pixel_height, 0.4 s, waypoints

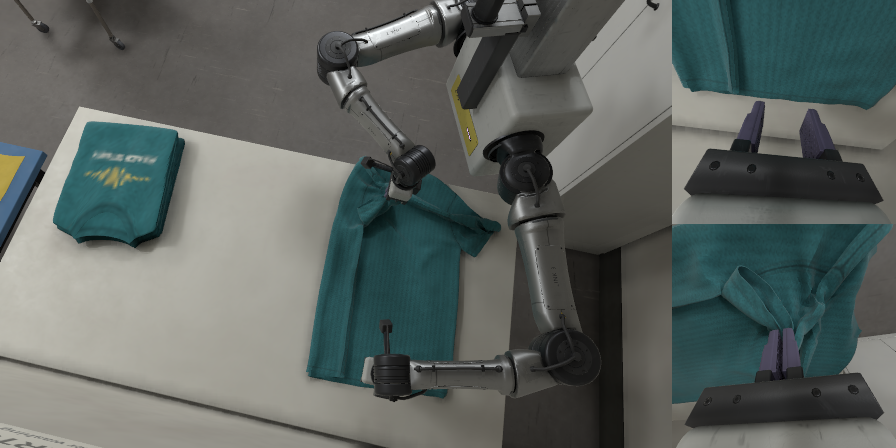R 190 1034 459, -13 99 2, 21 1 98, 3. L 139 1029 -1, 0 100 0, 98 0 -21, 46. Base. Camera 1138, 3 94 34, 100 -3 0

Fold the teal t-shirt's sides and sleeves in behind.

R397200072502500511501 L379373108500500500500
